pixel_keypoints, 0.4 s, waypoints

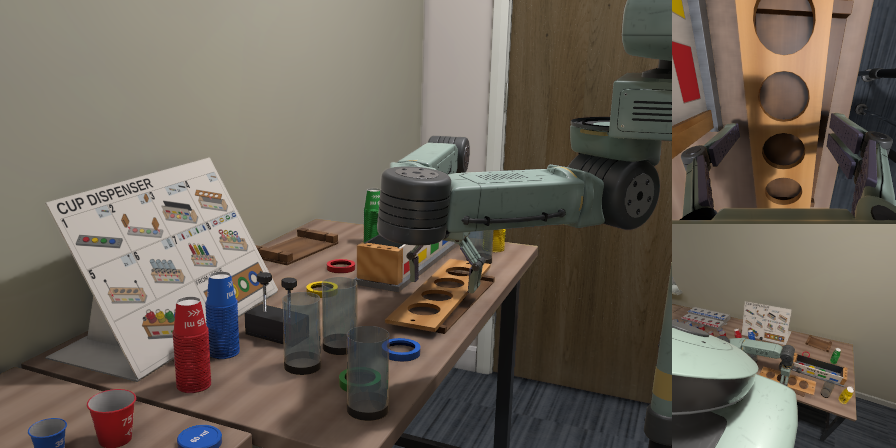R 206 111 1383, 1 96 27, 90 11 -42, 106. Base. Camera 507, -1 -96 -26

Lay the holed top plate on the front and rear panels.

R608506502581590498630602507 B500500500
